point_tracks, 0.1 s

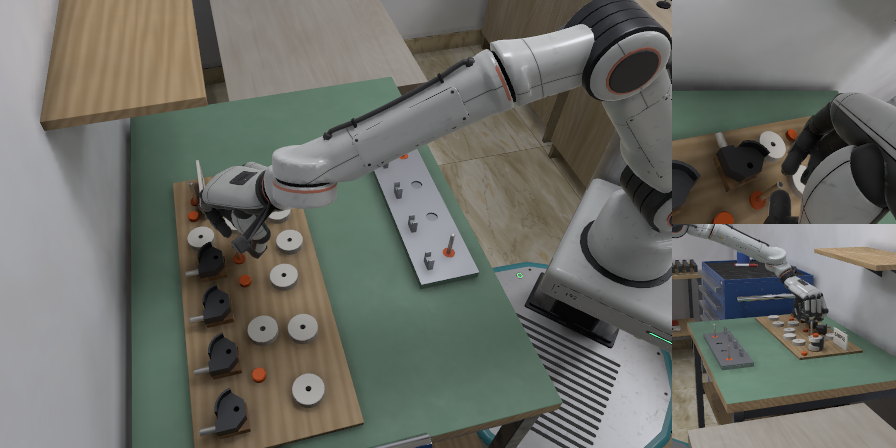R -176 30 974, -7 59 80, -78 -53 33, 8, tips 25 45 155, 25 87 156, 9 61 105, -14 58 93, -31 56 84. Base. Camera 827, -1 -64 -77
0: (230.1, 197.1, 0.877)
1: (241.7, 243.9, 0.969)
2: (230.4, 235.5, 0.978)
3: (0.025, 0.045, 0.155)
4: (0.025, 0.087, 0.156)
5: (0.009, 0.061, 0.105)
6: (-0.014, 0.058, 0.093)
7: (-0.031, 0.056, 0.084)
base: (0.000, 0.000, 0.000)

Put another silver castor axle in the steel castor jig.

0: (230.4, 202.4, 0.885)
1: (241.8, 248.3, 0.977)
2: (230.6, 239.9, 0.986)
5: (0.009, 0.062, 0.105)
7: (-0.030, 0.056, 0.084)
